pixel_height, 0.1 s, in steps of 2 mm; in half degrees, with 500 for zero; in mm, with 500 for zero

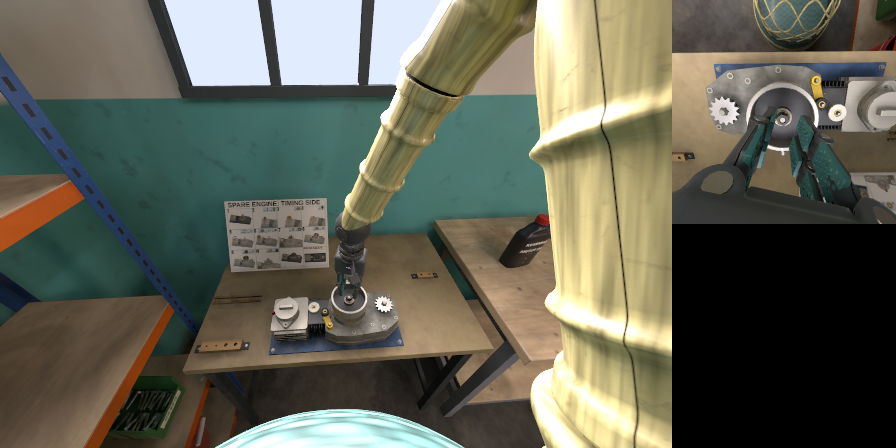R 40 561 416, 0 100 0, -97 0 23, 28. Camera 1575, 0 61 79, 100 0 0

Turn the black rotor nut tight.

R349278526500466500500
